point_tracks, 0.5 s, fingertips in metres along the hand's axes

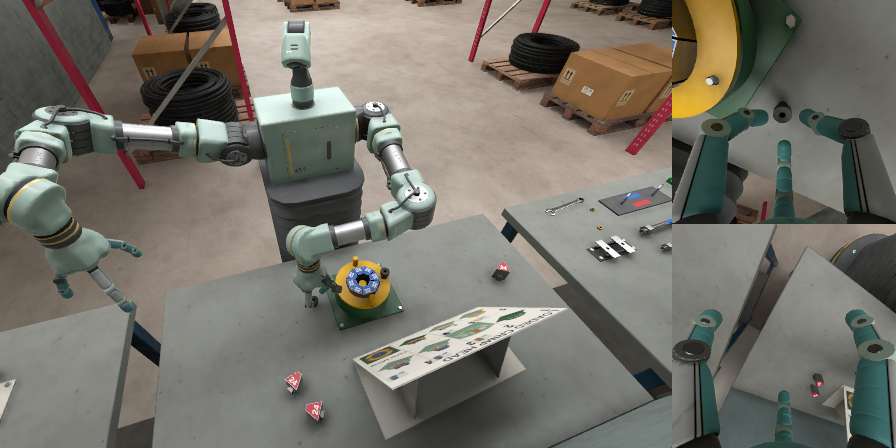R -479 125 638, 0 69 73, 95 -22 20, 142, tips 0 -82 147, 71 41 147, -71 41 147. L -68 206 882, 1 68 73, -10 73 -68, 41, tips 0 29 147, 24 -15 146, -25 -14 147. Base. Camera 1702, 0 -69 -73
0: (73.7, 246.2, 0.551)
1: (66.5, 291.8, 0.622)
2: (150.8, 272.0, 0.655)
3 thumb: (0.000, -0.082, 0.147)
4 index: (0.071, 0.041, 0.147)
5 middle: (-0.071, 0.041, 0.147)
10: (308.8, 270.0, 0.794)
11: (310.1, 302.5, 0.862)
12: (313.3, 284.0, 0.903)
13 thumb: (0.000, 0.029, 0.147)
14 index: (0.024, -0.015, 0.146)
15 middle: (-0.025, -0.014, 0.147)
base: (0.000, 0.000, 0.000)

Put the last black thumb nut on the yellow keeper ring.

0: (73.8, 246.2, 0.551)
1: (66.4, 291.8, 0.622)
2: (150.8, 272.0, 0.655)
10: (310.6, 276.7, 0.821)
11: (311.5, 308.1, 0.887)
12: (314.6, 289.8, 0.929)
14 index: (0.025, -0.015, 0.146)
